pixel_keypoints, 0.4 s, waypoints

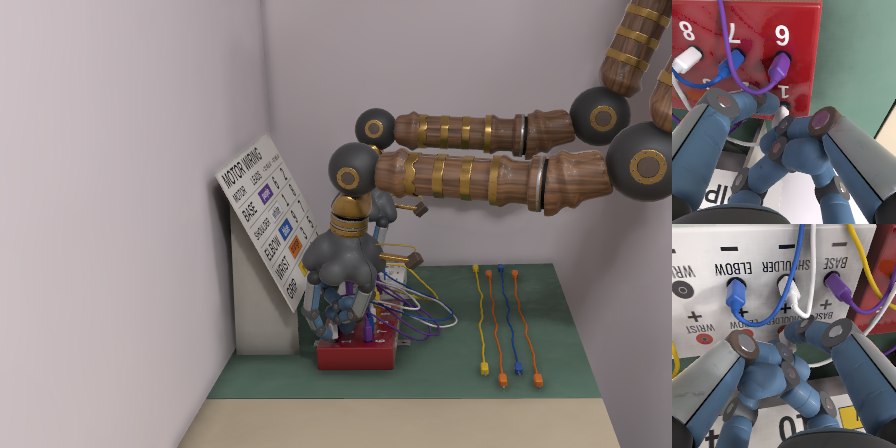R 36 96 1750, -15 98 10, -78 -6 -63, 0, tips 0 18 149, 13 1 179, 0 -24 111, -14 2 179. L 1 169 1473, -10 89 44, 61 41 -68, 0, tips 0 -17 151, 19 0 179, 0 24 111, -19 -1 179. Base. Camera 600, -6 -97 -25

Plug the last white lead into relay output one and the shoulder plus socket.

R526485501522575501514576501t500495507i504500500m500499503r496500500 L507562501504661500495651502t500506503i500500500m500502502r500500500 B500500500
